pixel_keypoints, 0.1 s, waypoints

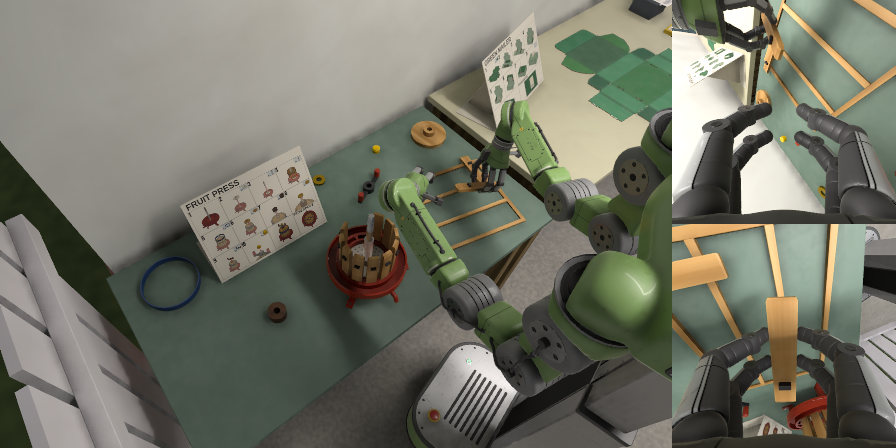R 473 -125 1459, -15 73 66, 27 68 -68, 25, tips 19 -21 146, 18 20 146, -18 20 146, -18 -21 146. L 252 -113 1328, 40 -17 90, -33 89 32, 26, tips 19 21 146, 18 -21 147, -18 -21 147, -18 21 147. Base. Camera 1220, 0 -56 -83

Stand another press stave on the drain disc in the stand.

R645380495625426483633433495t500513495i500480492m500480492r500519492 L590466517600453509604437505t500501500i500500500m500501500r500499500 B500500500
